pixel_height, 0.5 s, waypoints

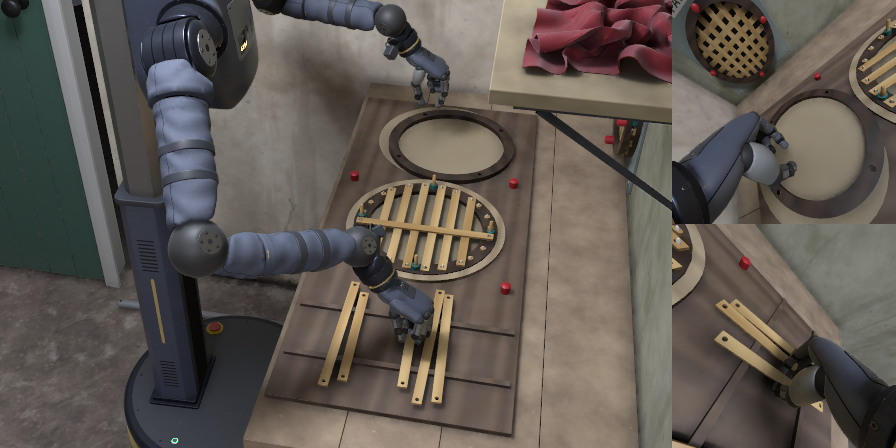R 131 1256 1197, -3 99 -14, 98 0 -22, 5, tips 15 33 124, 16 61 125, 6 44 72, -10 40 63, -21 39 58. L 217 1160 1876, 0 100 0, -98 0 21, 12, tips 15 -28 124, 15 -66 126, 6 -44 74, -10 -40 66, -21 -39 60. Base. Camera 1285, 0 63 77, 100 1 0

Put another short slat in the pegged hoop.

R410328051500500500495t501511497i502489497m500500495r500500496l501500497 L429101125500500500501t500500500i500500500m500500500r500500499l501500499 B500500500
